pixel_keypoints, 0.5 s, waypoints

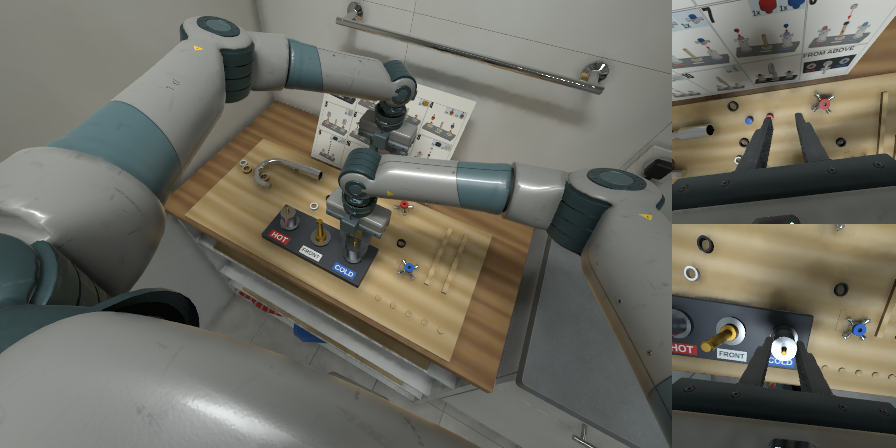R 46 54 753, 0 55 84, 87 42 -27, 38. L 121 -142 837, 0 55 84, 87 42 -28, 38. Base. Head 24 56. Camera 738, 0 -55 -84

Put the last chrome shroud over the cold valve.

R520492504504522506531542501 L549370500 B500500500
